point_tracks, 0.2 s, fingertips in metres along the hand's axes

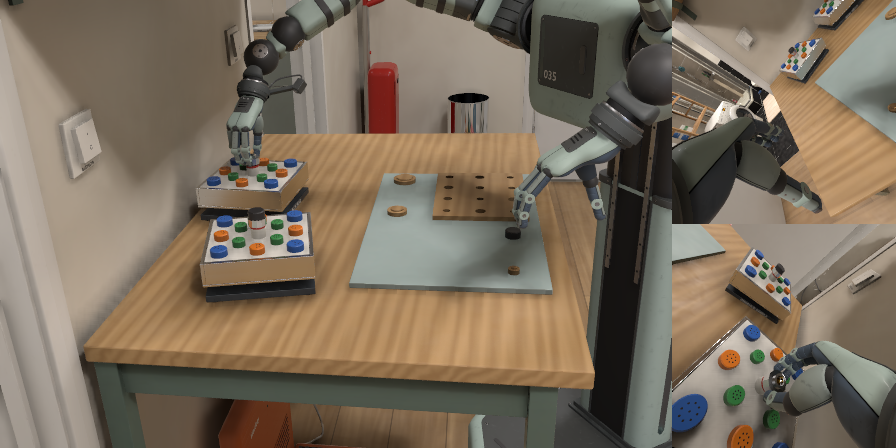R -167 -132 1455, 6 91 41, -42 39 -82, 24, tips 12 21 104, 20 58 105, 5 58 105, -8 34 55. L 284 -13 934, 5 91 40, 100 -3 -6, 81, tips 13 10 103, 18 -89 104, 3 -89 105, -11 -90 102. Base. Camera 563, -5 -91 -40
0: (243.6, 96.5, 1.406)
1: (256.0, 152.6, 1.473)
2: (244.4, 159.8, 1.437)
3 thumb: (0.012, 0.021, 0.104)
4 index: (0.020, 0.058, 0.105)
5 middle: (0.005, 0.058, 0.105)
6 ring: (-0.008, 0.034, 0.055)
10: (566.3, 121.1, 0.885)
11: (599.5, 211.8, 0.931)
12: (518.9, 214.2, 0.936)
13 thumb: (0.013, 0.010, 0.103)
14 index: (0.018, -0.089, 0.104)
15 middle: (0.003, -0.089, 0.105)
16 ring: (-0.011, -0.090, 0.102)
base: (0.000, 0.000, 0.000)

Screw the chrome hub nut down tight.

0: (244.4, 96.3, 1.406)
1: (257.3, 154.2, 1.463)
2: (245.1, 157.8, 1.447)
3 thumb: (0.013, 0.029, 0.102)
4 index: (0.019, 0.055, 0.105)
5 middle: (0.006, 0.055, 0.104)
6 ring: (-0.008, 0.034, 0.052)
10: (566.9, 120.9, 0.885)
11: (600.0, 211.7, 0.931)
12: (519.3, 214.0, 0.936)
